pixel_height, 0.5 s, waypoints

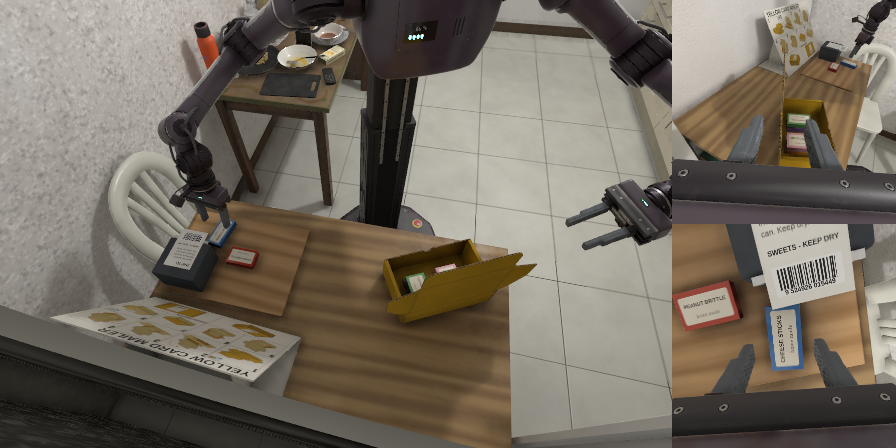R -377 824 567, -5 98 -17, -93 2 38, 63. L 444 605 366, -90 37 -22, -23 1 97, 44. Base. Camera 906, -4 83 55, 100 5 0

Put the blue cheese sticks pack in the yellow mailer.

R220230026507500499500 L580232301 B500500500
